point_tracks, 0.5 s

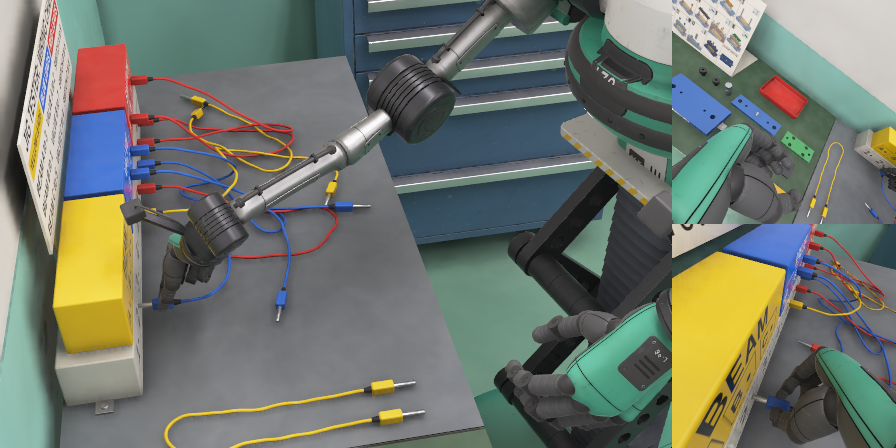R -241 103 1313, -37 82 44, -10 -51 86, 2, tips 15 33 124, 16 57 125, 6 45 63, -10 43 56, -22 42 51. L 178 117 838, -45 3 89, 55 -78 30, 25, tips 15 -26 124, 21 -67 126, 4 -67 125, -12 -68 122, -27 -69 109. Base. Camera 939, -3 -78 -62
0: (189.6, 226.6, 1.260)
1: (163.2, 300.7, 1.304)
2: (164.2, 291.6, 1.323)
3: (0.015, 0.033, 0.124)
4: (0.016, 0.057, 0.125)
5: (0.006, 0.045, 0.063)
6: (-0.010, 0.043, 0.056)
7: (-0.022, 0.042, 0.051)
10: (630.0, 368.2, 0.731)
11: (544.9, 333.1, 0.845)
12: (520.2, 374.3, 0.832)
13: (0.015, -0.026, 0.124)
14: (0.021, -0.067, 0.126)
15: (0.004, -0.067, 0.125)
16: (-0.012, -0.068, 0.122)
17: (-0.027, -0.069, 0.109)
base: (0.000, 0.000, 0.000)

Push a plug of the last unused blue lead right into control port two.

0: (183.7, 227.1, 1.259)
1: (157.7, 301.0, 1.303)
2: (158.6, 292.7, 1.321)
3: (0.017, 0.049, 0.118)
4: (0.019, 0.040, 0.119)
10: (629.7, 368.3, 0.731)
11: (544.8, 332.9, 0.845)
12: (519.8, 374.4, 0.832)
17: (-0.027, -0.070, 0.109)
